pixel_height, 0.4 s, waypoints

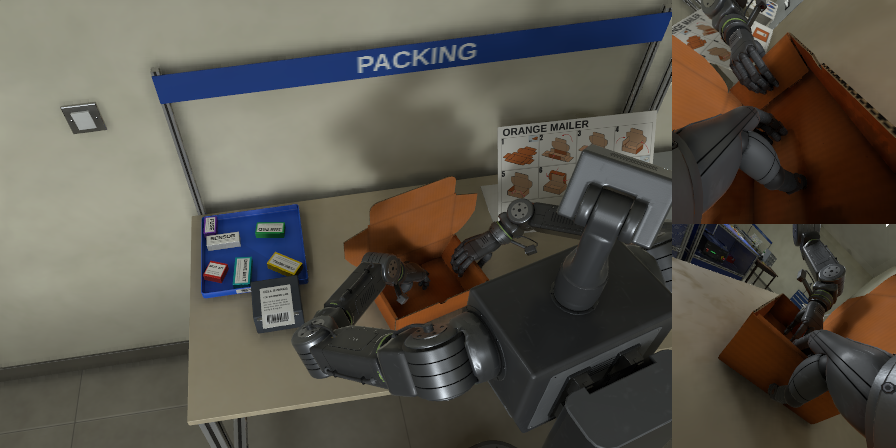R 276 1296 930, -28 95 -11, -88 -30 -36, 31, tips 13 22 104, 18 64 105, 4 66 105, -11 68 102, -23 63 92. L 130 1313 881, 0 100 1, -82 1 -57, 57, tips 12 -4 104, 18 -74 105, 4 -73 105, -11 -75 102, -23 -76 91. Base. Camera 1327, -4 76 65, 100 5 0

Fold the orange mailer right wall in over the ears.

R469269028498500503480t501512498i499488498m500492499r500499500l500499500 L411294002499500501498t500497500i500500500m500500501r500500500l500500500 B500500500
